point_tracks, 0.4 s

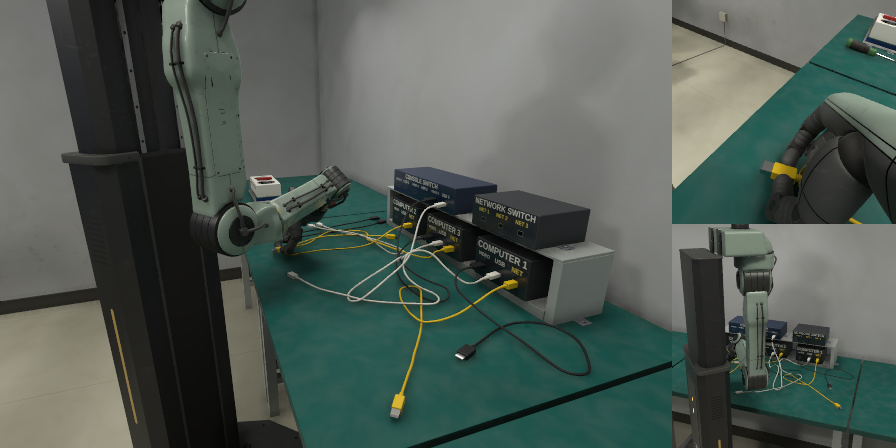R -155 80 1076, -33 94 7, -48 -23 85, 1, tips 23 41 128, 24 69 130, 8 54 75, -13 52 68. Base. Camera 1211, -2 -95 -30
0: (293.7, 211.1, 1.068)
1: (281.5, 252.3, 1.067)
2: (278.8, 250.1, 1.085)
3: (0.023, 0.041, 0.128)
4: (0.024, 0.069, 0.130)
5: (0.008, 0.054, 0.075)
6: (-0.013, 0.052, 0.068)
base: (0.000, 0.000, 0.000)

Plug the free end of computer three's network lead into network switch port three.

0: (313.9, 198.1, 0.995)
1: (297.2, 240.4, 1.006)
2: (296.5, 238.2, 1.025)
3: (0.025, 0.056, 0.120)
4: (0.028, 0.055, 0.122)
5: (0.008, 0.054, 0.074)
6: (-0.013, 0.052, 0.066)
